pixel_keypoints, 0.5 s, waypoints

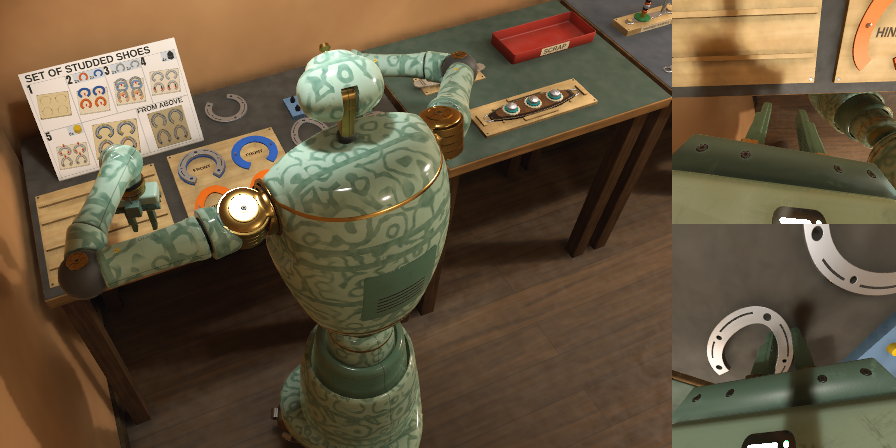R 61 -304 1944, 1 64 77, -91 -31 27, 21. L -457 2 1541, 2 64 77, 99 -12 8, 35. Base. Camera 1303, -1 -64 -77

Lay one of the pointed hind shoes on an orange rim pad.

R517291484519340486513338483 L296449500321498500298502500 B500500500
